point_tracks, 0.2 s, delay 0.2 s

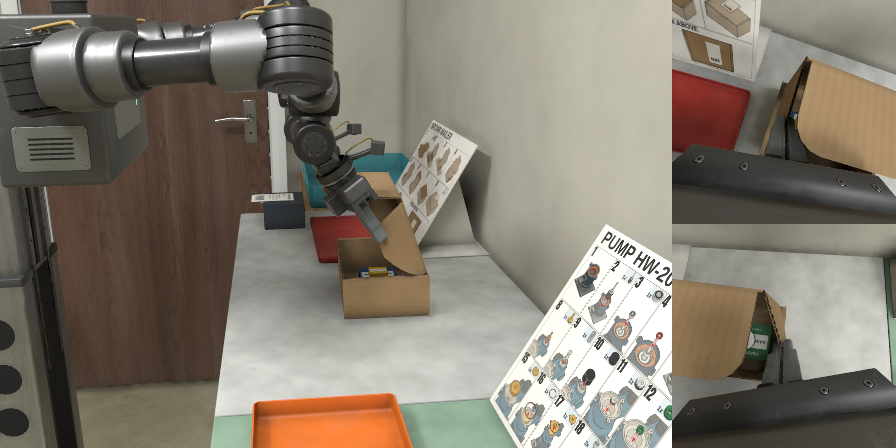R 75 18 1222, 54 77 33, 35 15 -92, 2. L 58 -46 1452, 61 74 28, 14 25 -96, 2. Base. Camera 536, -2 -96 -28
0: (340.9, 179.9, 1.182)
1: (374.7, 231.9, 1.232)
2: (379.6, 233.9, 1.212)
10: (327.8, 158.2, 1.419)
11: (363.2, 202.6, 1.442)
12: (361.4, 200.4, 1.463)
base: (0.000, 0.000, 0.000)

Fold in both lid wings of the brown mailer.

0: (336.1, 182.4, 1.206)
1: (374.8, 231.9, 1.247)
2: (376.9, 234.6, 1.228)
10: (326.9, 162.1, 1.422)
11: (364.3, 204.5, 1.446)
12: (362.6, 202.4, 1.465)
